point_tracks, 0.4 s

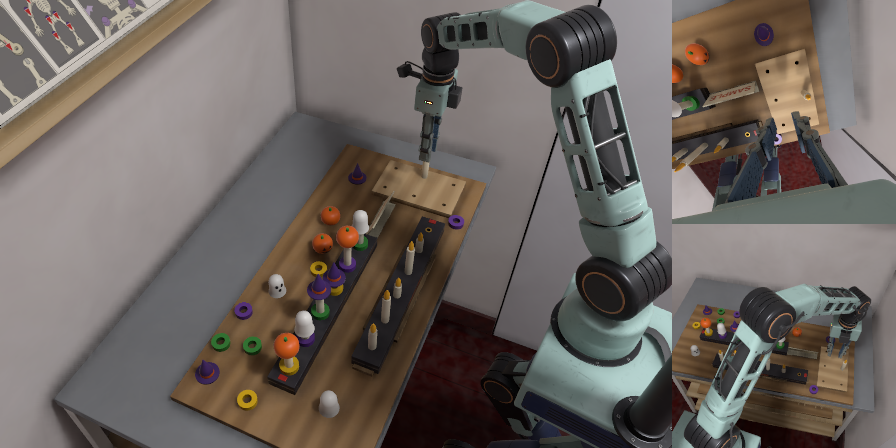R 208 -171 1338, 1 69 73, 42 -66 62, 30. Base. Camera 1035, -1 -68 -73
0: (433.4, 101.9, 1.251)
1: (423.9, 153.1, 1.323)
2: (431.2, 140.1, 1.354)
base: (0.000, 0.000, 0.000)

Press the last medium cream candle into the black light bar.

0: (433.6, 93.6, 1.303)
1: (424.3, 143.2, 1.376)
2: (431.4, 130.6, 1.407)
